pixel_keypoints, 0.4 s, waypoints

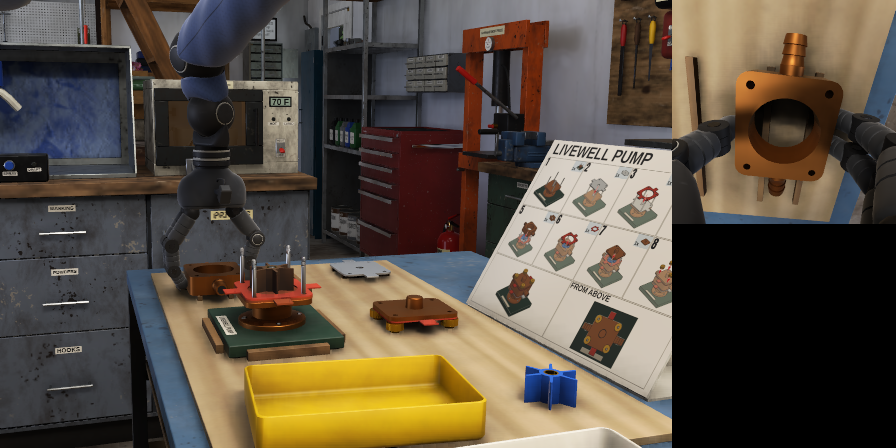R -204 82 1298, -1 99 16, -94 5 -35, 87, tips 0 -55 177, 15 55 178, -15 53 178. Base. Camera 331, 1 -99 -16

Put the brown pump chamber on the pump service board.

R376461499415564503338572496t500485500i500515500m500515500 B500500500
